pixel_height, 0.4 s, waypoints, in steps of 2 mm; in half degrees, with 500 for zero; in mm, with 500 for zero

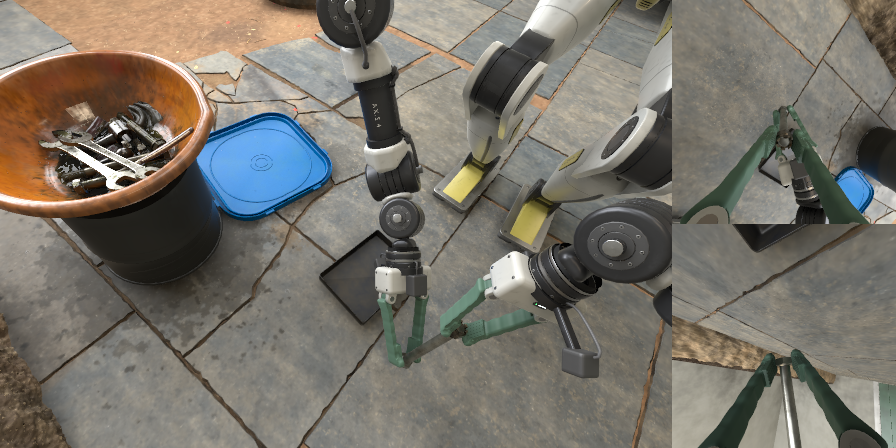R 177 633 137, 6 54 -84, 91 33 27, 23. L 225 490 146, -32 94 -8, -93 -29 24, 23. Camera 747, 7 83 55, 100 -8 0

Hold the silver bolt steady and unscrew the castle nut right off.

R404354057500500500478 L458327129533401508478
